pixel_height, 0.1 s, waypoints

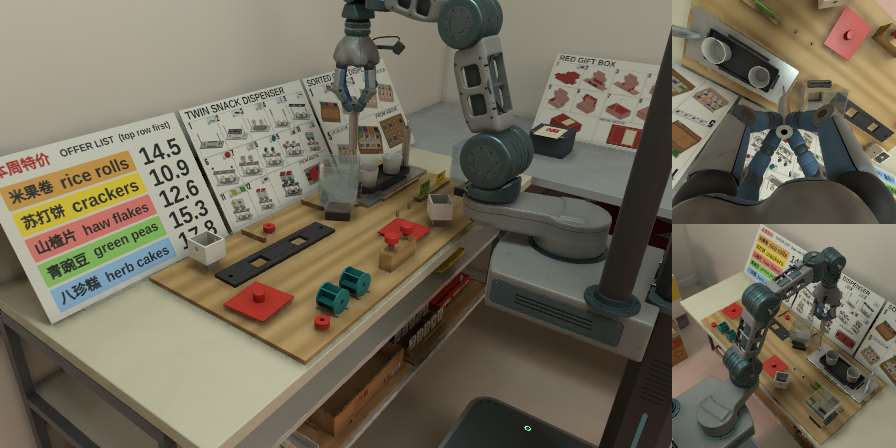R 51 344 1309, 0 100 0, -78 0 -63, 14, tips 0 -16 156, 16 0 156, 0 17 157, -16 0 156. Base. Camera 607, 1 45 89, 100 -2 0

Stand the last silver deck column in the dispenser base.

R353118227500500500487t500522486i469501478m500466476r531501478 B500500500
